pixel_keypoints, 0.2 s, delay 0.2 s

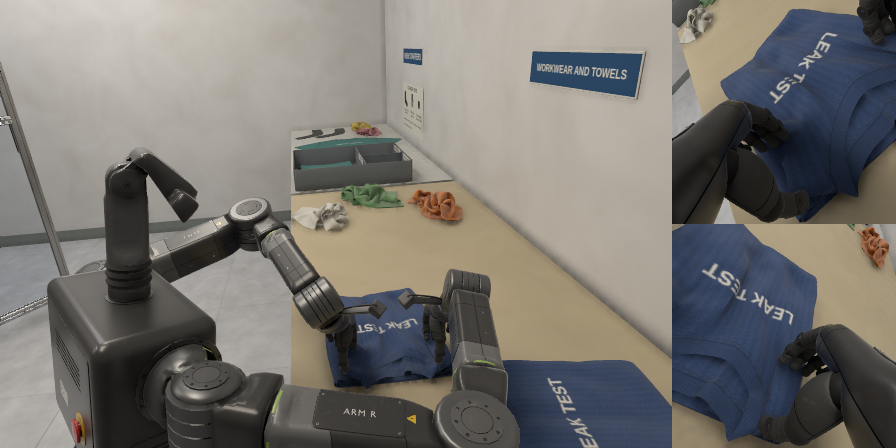R 209 260 956, 1 93 37, -5 -37 93, 60, tips 15 9 124, 21 84 126, 4 85 125, -13 85 122, -27 87 109. L 25 277 946, 12 92 36, -17 38 -91, 60, tips 15 -10 124, 21 -84 126, 4 -84 125, -13 -85 122, -28 -87 109. Base. Camera 1458, -6 -93 -37

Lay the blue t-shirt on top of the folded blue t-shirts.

R601624510601715507592677513t500500500i500500500m500500500r500500500l500500499 L505638510508729507514689512t500500500i500500500m500500500r500500500l500500500 B500500500
